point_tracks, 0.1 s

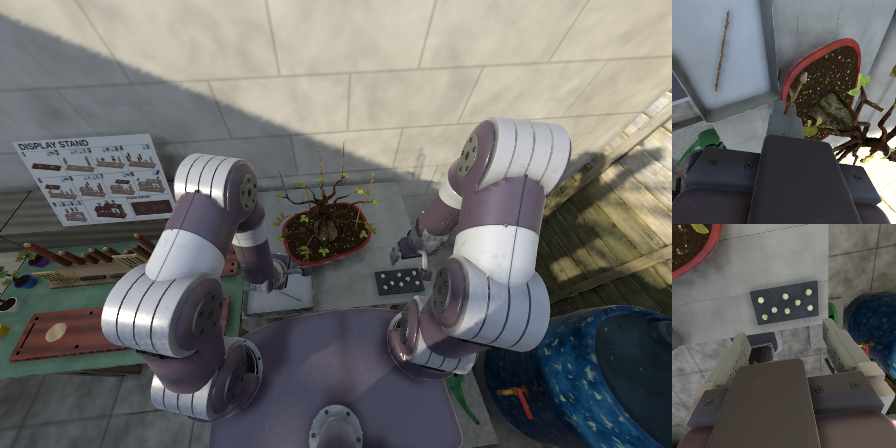R 225 103 748, 3 44 90, 99 -14 3, 94. L -153 137 782, 8 6 99, 14 -99 5, 2. Base. Camera 889, 0 -55 -83
0: (419.6, 242.1, 0.640)
1: (390.4, 259.3, 0.746)
2: (426.9, 253.9, 0.750)
10: (275.0, 270.7, 0.663)
11: (287.7, 262.3, 0.783)
12: (286.7, 269.3, 0.782)
base: (0.000, 0.000, 0.000)

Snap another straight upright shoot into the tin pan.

0: (419.6, 242.2, 0.640)
1: (390.4, 259.4, 0.746)
2: (426.9, 254.0, 0.750)
10: (278.3, 274.9, 0.674)
11: (290.4, 271.1, 0.793)
12: (288.5, 277.2, 0.790)
